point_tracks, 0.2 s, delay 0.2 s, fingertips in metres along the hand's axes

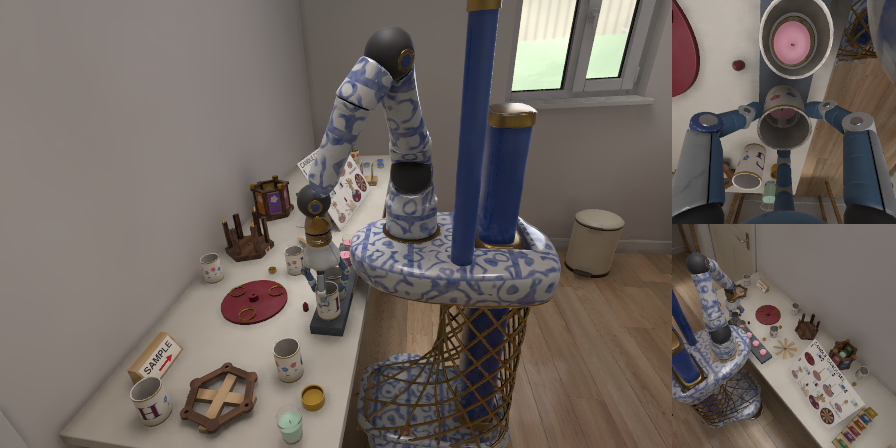R -23 169 916, 10 87 48, 82 20 -54, 53, tips 0 -34 146, 30 17 146, -29 17 147. Base. Camera 1491, -8 -89 -46
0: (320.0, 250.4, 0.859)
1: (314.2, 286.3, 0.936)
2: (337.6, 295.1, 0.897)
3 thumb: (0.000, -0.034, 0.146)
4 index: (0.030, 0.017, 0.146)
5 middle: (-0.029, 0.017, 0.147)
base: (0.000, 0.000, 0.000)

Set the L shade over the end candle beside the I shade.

0: (320.7, 254.0, 0.864)
1: (317.3, 290.7, 0.936)
2: (335.4, 297.5, 0.906)
3 thumb: (0.000, -0.029, 0.145)
4 index: (0.024, 0.012, 0.144)
5 middle: (-0.023, 0.013, 0.145)
